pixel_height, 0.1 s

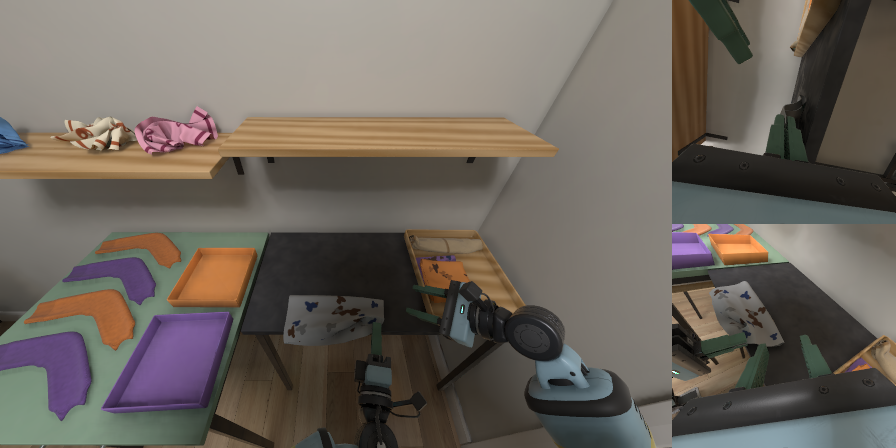R 186 482 269, -67 51 54, 40 -37 84, 45. L 99 560 236, 14 -4 99, -1 100 4, 3. Base. Head 0 42. Camera 596, 0 67 74, 100 0 0

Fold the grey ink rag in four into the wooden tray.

R414301108496503509500 L372321060495505501501 B500500500
